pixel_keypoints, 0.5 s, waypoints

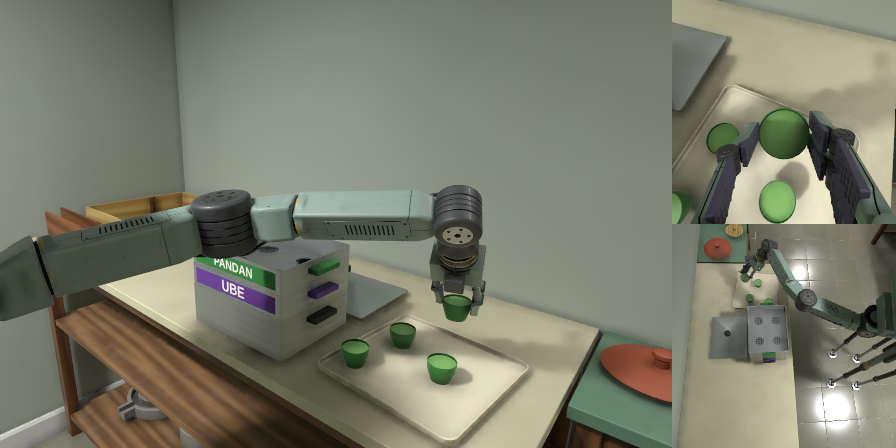R 227 139 839, 20 61 77, 93 12 -34, 52. Base. Camera 485, 2 -96 -27

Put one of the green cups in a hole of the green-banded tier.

R572478501561535500595543500 B500500500
